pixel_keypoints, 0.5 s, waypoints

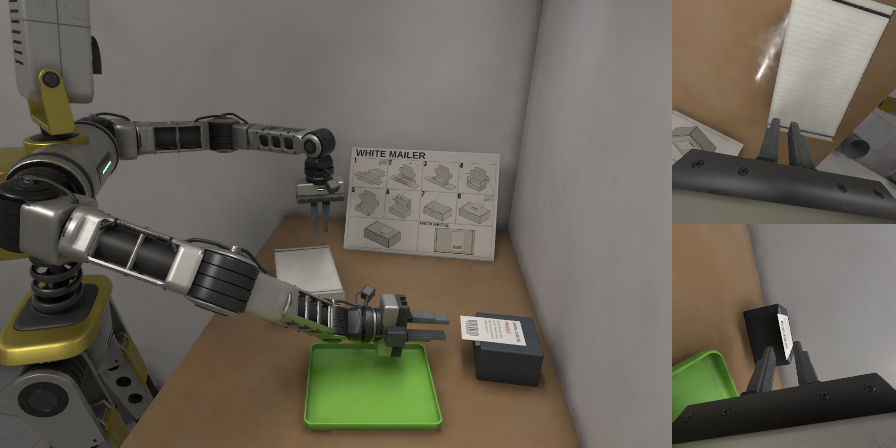R 200 198 925, 99 6 11, 10 -91 -40, 26. L -38 7 1181, 1 91 41, -99 7 -14, 13. Base. Camera 641, -1 -91 -41

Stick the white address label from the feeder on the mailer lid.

R563650506621665503625641507 L483434500 B500500500
